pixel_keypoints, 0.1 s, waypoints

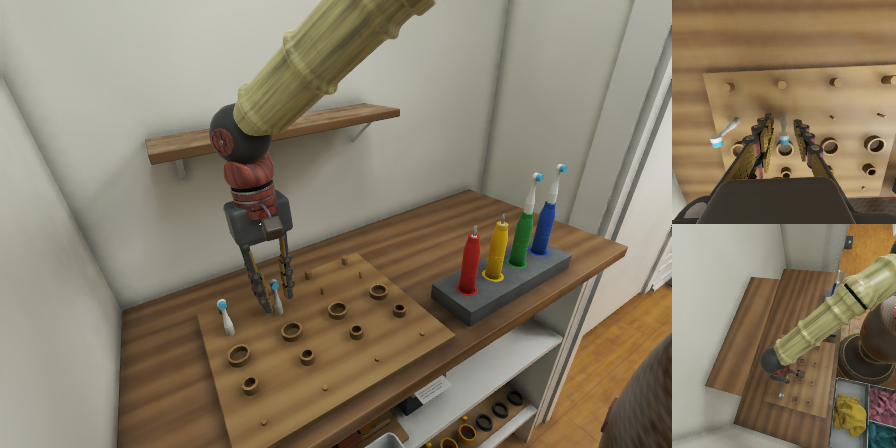R -108 121 577, 8 88 47, 87 -30 40, 31. Base. Camera 432, -7 -88 -47

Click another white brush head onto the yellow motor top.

R429527516427619514453603514 B500500500
